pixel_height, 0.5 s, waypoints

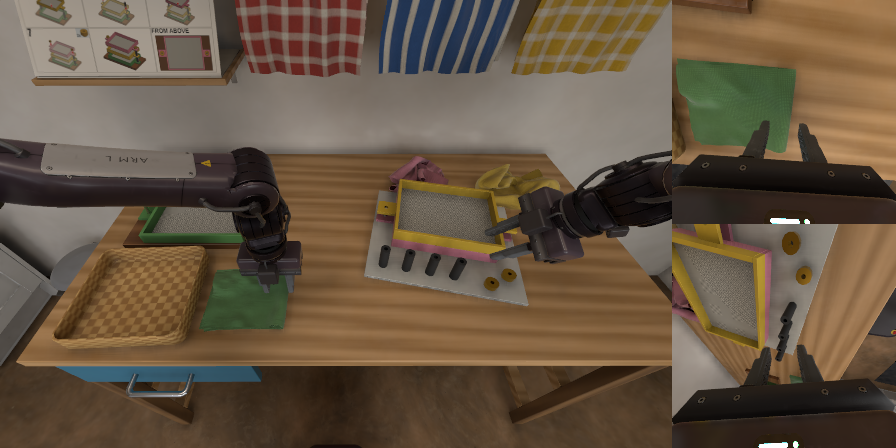R 296 426 345, -42 85 31, 0 34 -94, 36. L -120 539 323, 0 100 0, 100 0 2, 40. Base. Head 0 47. Camera 596, 0 73 68, 100 0 0

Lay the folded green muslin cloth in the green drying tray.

R495242169500500500500 L281295015501501504500 B500500500
